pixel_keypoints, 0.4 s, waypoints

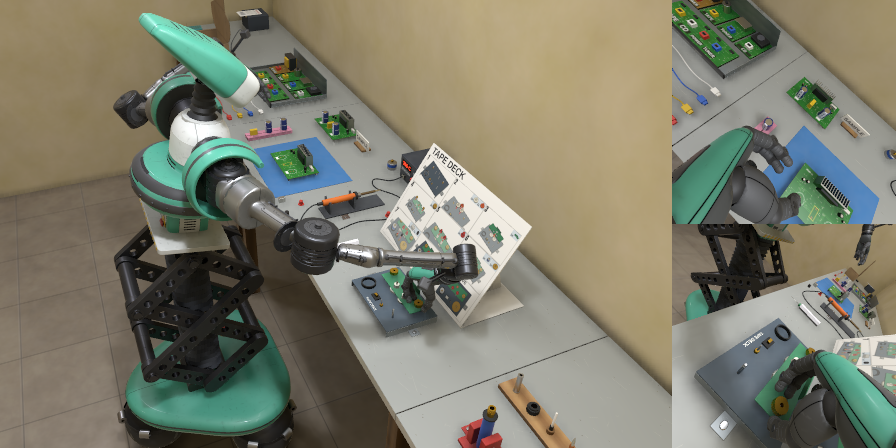R 200 191 1510, -2 80 60, -60 -49 63, 29, tips 15 25 124, 24 69 125, 6 68 125, -10 40 66, -22 39 60. L -242 -431 2078, 58 81 -5, -20 8 -98, 32, tips 15 -24 124, 24 -70 125, 6 -70 125, -10 -40 66, -21 -39 60. Base. Camera 1096, 2 -80 -60

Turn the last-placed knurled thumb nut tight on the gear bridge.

R586559500586623502575609498t500504500i500496500m500495500l500500500 L407265500425306502429309498t500501500i500500500m500501500r500500499l500500500 B500500500
